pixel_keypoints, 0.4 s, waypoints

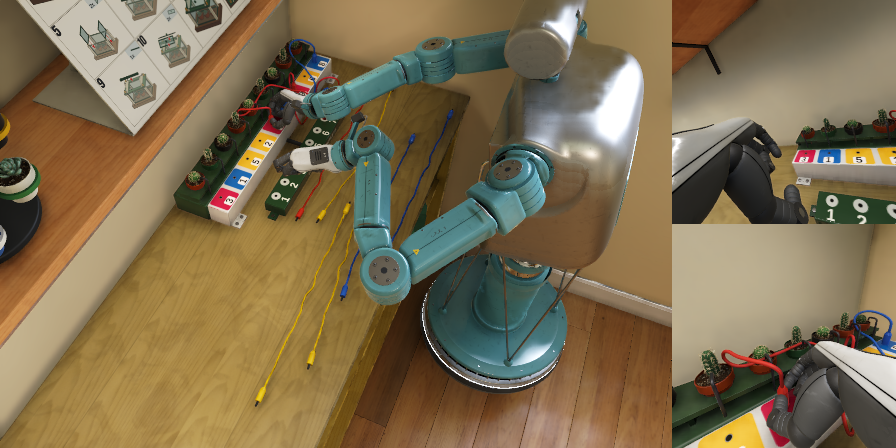R -178 -276 1633, -69 55 47, -28 -80 52, 2, tips 18 34 106, 18 58 107, 6 43 73. L -93 -121 1389, -37 25 89, 92 -4 39, 27, tips 16 -18 106, 16 -76 108, 7 -44 74. Base. Camera 2035, 0 -58 -81

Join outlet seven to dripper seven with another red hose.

R463308506434354507433348505t503519490i504482489m500500496 L476391500469419501447419499t500500500i500500500m500500499 B500500500
